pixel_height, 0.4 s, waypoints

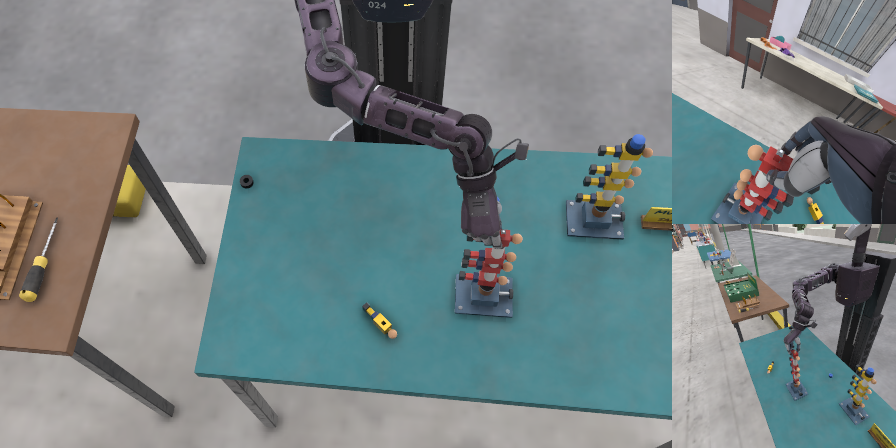R 195 1103 524, 30 95 -4, -12 0 -99, 8, tips 15 24 104, 15 52 106, 6 38 53, -9 36 47, -18 35 43. Base. Camera 1394, -7 89 45, 100 8 0

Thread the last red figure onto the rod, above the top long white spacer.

R496237284500500500492t501518494i501481492m500500501r500500500l500500500 B500500500
